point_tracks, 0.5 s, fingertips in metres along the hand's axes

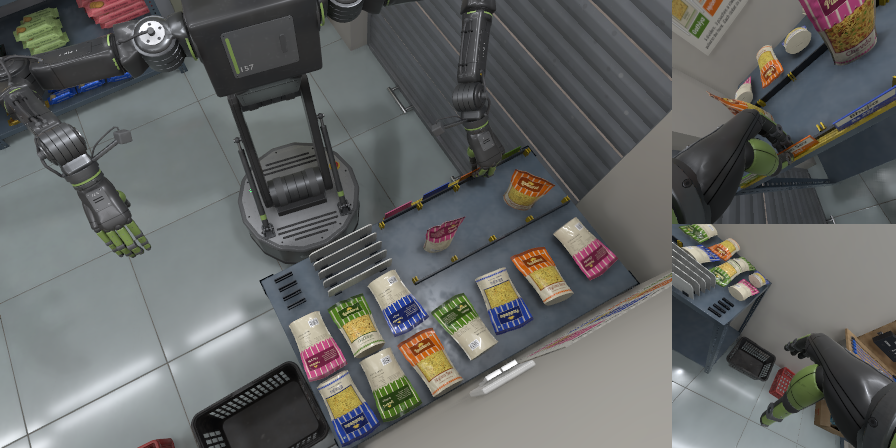R -437 3 1023, 5 38 93, 48 80 -35, 96, tips 15 -12 123, 21 106 124, 4 106 125, -13 107 122, -28 104 102. L 380 -145 1274, 10 36 93, -51 -78 36, 0, tips 15 -39 124, 24 -52 125, 6 -54 125, -10 -41 61, -21 -40 56. Base. Camera 1170, -4 -39 -92
0: (106.5, 201.0, 0.912)
1: (125.2, 203.2, 1.043)
2: (142.9, 246.1, 1.003)
3 thumb: (0.015, -0.012, 0.123)
4 index: (0.021, 0.106, 0.124)
5 middle: (0.004, 0.106, 0.125)
6 ring: (-0.013, 0.107, 0.122)
7 little: (-0.028, 0.104, 0.102)
10: (484.0, 146.8, 1.162)
11: (473.3, 166.5, 1.277)
12: (477.8, 172.0, 1.270)
13 thumb: (0.015, -0.039, 0.124)
14 index: (0.024, -0.052, 0.125)
15 middle: (0.006, -0.054, 0.125)
16 ring: (-0.010, -0.041, 0.061)
17 little: (-0.021, -0.040, 0.056)
base: (0.000, 0.000, 0.000)

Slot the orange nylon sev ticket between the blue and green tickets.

0: (106.4, 201.1, 0.912)
1: (125.1, 203.2, 1.044)
2: (142.8, 246.2, 1.003)
10: (485.9, 146.5, 1.168)
11: (473.4, 167.3, 1.282)
12: (477.9, 172.7, 1.275)
13 thumb: (0.015, -0.040, 0.124)
15 middle: (0.006, -0.052, 0.124)
16 ring: (-0.010, -0.040, 0.061)
